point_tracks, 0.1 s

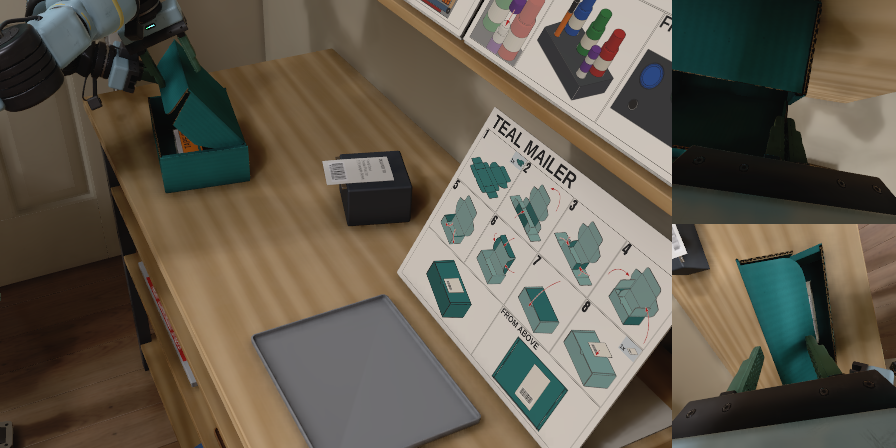R -285 -274 1511, 34 71 61, -92 40 4, 59. L -318 -282 1639, 90 19 39, -20 -60 77, 3. Base. Camera 1667, 0 -81 -59
0: (145.1, 13.3, 1.437)
1: (196.7, 62.2, 1.509)
2: (157.0, 80.1, 1.512)
10: (110.5, 62.3, 1.593)
11: (171.9, 75.9, 1.648)
12: (172.6, 81.2, 1.631)
base: (0.000, 0.000, 0.000)

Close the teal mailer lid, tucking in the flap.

0: (145.7, 13.5, 1.437)
1: (197.6, 62.1, 1.509)
2: (158.7, 80.1, 1.512)
10: (109.5, 62.4, 1.594)
11: (171.1, 76.8, 1.646)
12: (171.5, 81.5, 1.631)
